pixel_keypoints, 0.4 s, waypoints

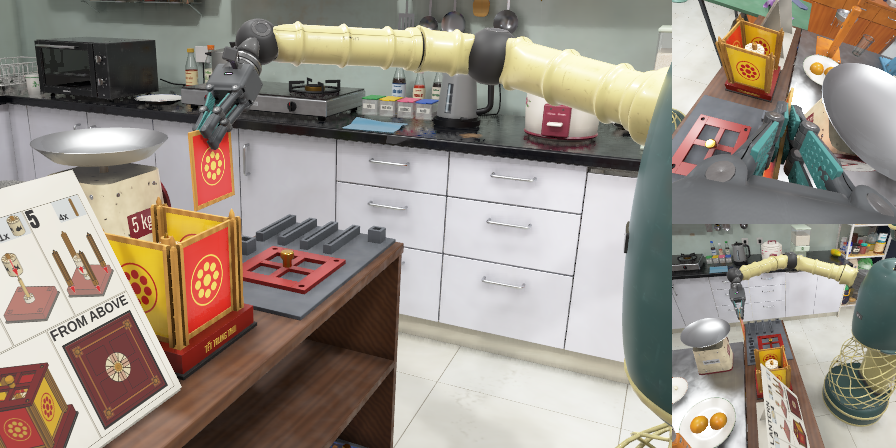R -224 -159 1196, -33 82 -47, -90 -12 42, 3. Base. Camera 468, 1 -95 -31

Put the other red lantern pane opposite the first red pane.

R361261385333342380324341379 B500500500
